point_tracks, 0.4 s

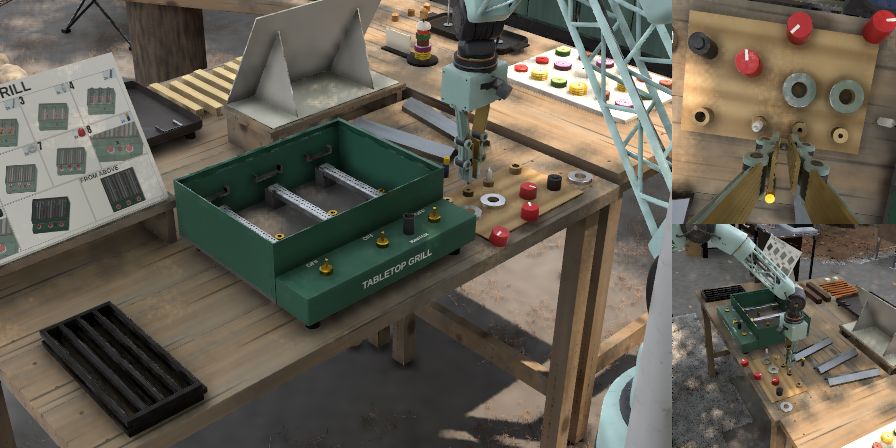R 289 -120 2124, 2 86 51, -76 35 -55, 12. Base. Camera 1043, -2 -86 -51
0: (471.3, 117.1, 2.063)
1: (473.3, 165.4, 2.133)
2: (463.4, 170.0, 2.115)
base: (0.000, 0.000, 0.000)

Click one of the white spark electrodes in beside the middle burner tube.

0: (467.6, 84.5, 2.016)
1: (468.1, 135.8, 2.082)
2: (461.5, 138.7, 2.071)
